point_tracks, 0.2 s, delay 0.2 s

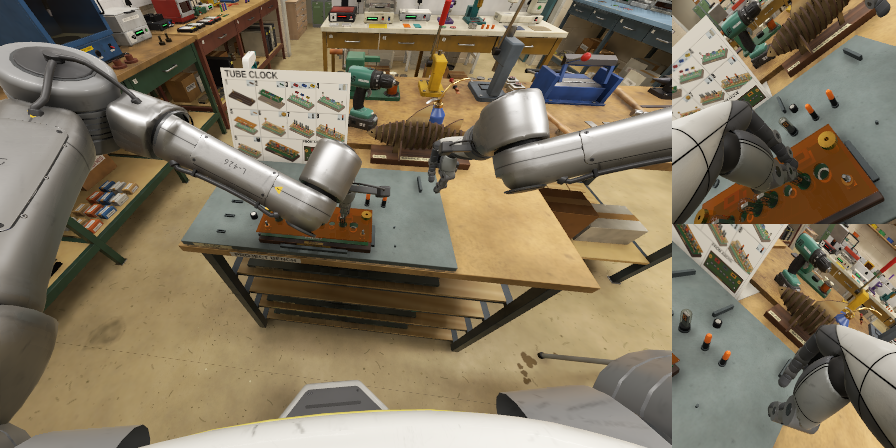R 242 -102 584, 0 65 76, -6 -76 64, 10, tips 15 32 134, 17 70 135, 7 47 80, -11 43 71. L 19 -33 591, 0 65 76, -8 76 -64, 0, tips 18 -46 134, 24 -55 136, 7 -47 73, -11 -45 65. Base. Head -4 50. Camera 548, 0 -64 -77
0: (452.4, 136.1, 0.492)
1: (435.9, 185.5, 0.574)
2: (431.8, 177.4, 0.594)
3: (0.015, 0.032, 0.134)
4: (0.017, 0.070, 0.135)
5: (0.007, 0.047, 0.080)
6: (-0.011, 0.043, 0.071)
10: (343.9, 170.4, 0.499)
11: (342.3, 212.7, 0.584)
12: (342.9, 206.9, 0.597)
13: (0.018, -0.046, 0.134)
14: (0.024, -0.055, 0.136)
15: (0.007, -0.047, 0.073)
16: (-0.011, -0.045, 0.065)
base: (0.000, 0.000, 0.000)
head: (-0.071, 0.868)

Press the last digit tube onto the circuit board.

0: (452.5, 135.9, 0.491)
1: (436.0, 185.5, 0.572)
2: (431.9, 177.3, 0.592)
3: (0.015, 0.031, 0.134)
4: (0.016, 0.070, 0.135)
5: (0.006, 0.047, 0.080)
10: (343.5, 168.7, 0.494)
11: (341.9, 211.7, 0.580)
12: (342.5, 205.6, 0.593)
13: (0.020, -0.067, 0.126)
14: (0.022, -0.035, 0.126)
15: (0.007, -0.047, 0.072)
16: (-0.011, -0.045, 0.064)
base: (0.000, 0.000, 0.001)
head: (-0.070, 0.868)
